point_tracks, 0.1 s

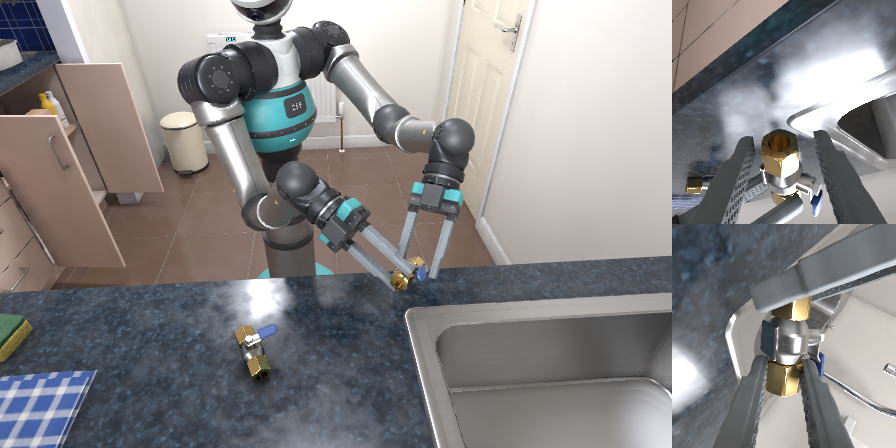R 99 80 631, 72 66 -20, 51 -70 -50, 26. L 136 71 678, -29 95 -7, 87 23 -44, 48. Camera 523, -2 -79 -61
0: (342.5, 223.3, 0.656)
1: (389.7, 283.4, 0.642)
2: (406.7, 264.7, 0.620)
10: (435.4, 197.6, 0.687)
11: (435.7, 271.3, 0.664)
12: (396.9, 259.9, 0.693)

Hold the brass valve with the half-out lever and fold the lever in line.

0: (342.3, 223.1, 0.655)
1: (394.3, 278.0, 0.636)
2: (401.8, 269.8, 0.626)
10: (435.4, 197.4, 0.687)
11: (423.9, 267.5, 0.673)
12: (408.0, 262.8, 0.685)
